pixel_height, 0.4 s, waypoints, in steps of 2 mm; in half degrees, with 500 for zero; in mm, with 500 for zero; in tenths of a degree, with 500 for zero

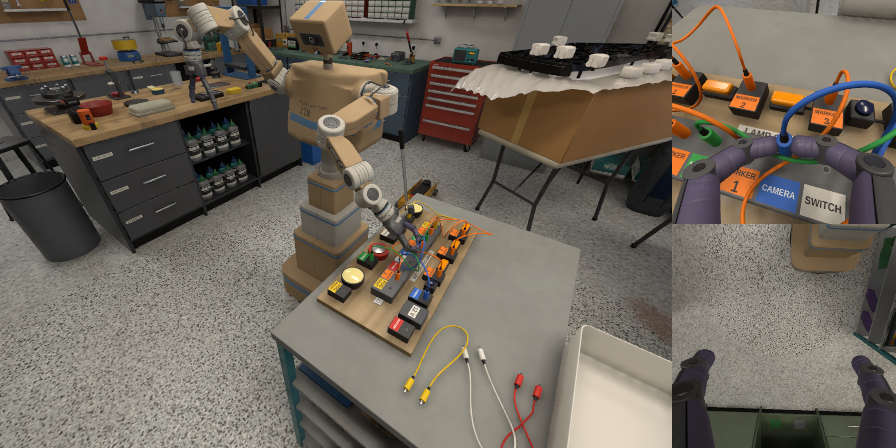R -511 327 1210, -1 100 -2, 80 0 -60, 126, tips 0 -74 146, 0 74 147. L 271 635 723, 73 64 -25, -34 2 -94, 8, tips 0 13 130, 0 -11 132. Base. Camera 1551, 0 60 80, 100 0 0

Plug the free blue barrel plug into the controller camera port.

R203102612i500500500 L422245460499500499492t500489493i500518489 B500500500
